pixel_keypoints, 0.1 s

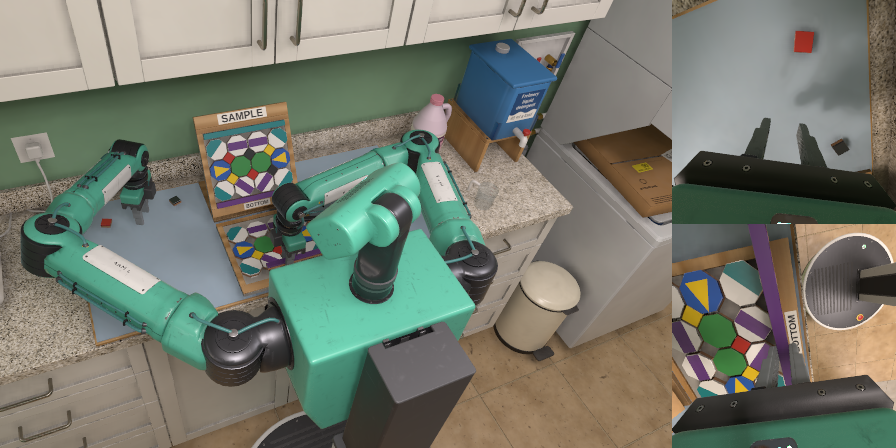R -126 89 1434, -10 67 73, 41 70 -59, 15. L -527 -26 1488, -11 68 73, 5 -73 68, 37. Base. Camera 1207, 11 -67 -73

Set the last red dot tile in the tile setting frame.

R438512496435551494439563497 L279432500290469500284492500
